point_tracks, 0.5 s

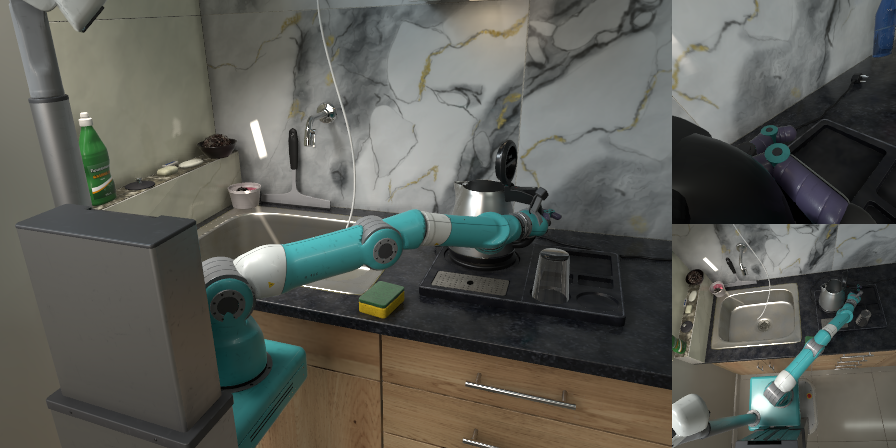R 507 -19 1254, 83 -17 53, 53 51 -67, 0, tips 0 4 113, 10 -29 45, -10 -28 45. Camera 594, -5 -93 -36
0: (522.0, 223.5, 1.190)
1: (552.5, 212.4, 1.261)
2: (559.5, 216.8, 1.247)
3: (0.000, 0.004, 0.113)
4: (0.010, -0.029, 0.045)
5: (-0.010, -0.028, 0.045)

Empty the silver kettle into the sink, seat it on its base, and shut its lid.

0: (519.5, 206.1, 1.179)
1: (552.3, 194.3, 1.245)
2: (559.0, 199.2, 1.232)
3: (0.000, -0.001, 0.112)
4: (0.010, -0.004, 0.022)
5: (-0.010, 0.017, 0.020)
